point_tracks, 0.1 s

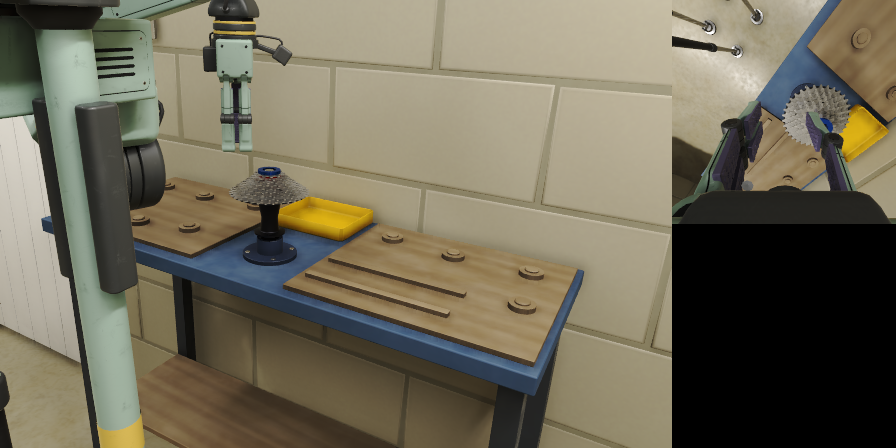R -156 -140 901, -3 94 35, -13 -35 93, 52. Base. Camera 424, 3 -94 -35
0: (234.5, 56.4, 0.859)
1: (236.0, 139.8, 0.868)
2: (237.6, 130.4, 0.935)
base: (0.000, 0.000, 0.000)

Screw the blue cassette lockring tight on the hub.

done
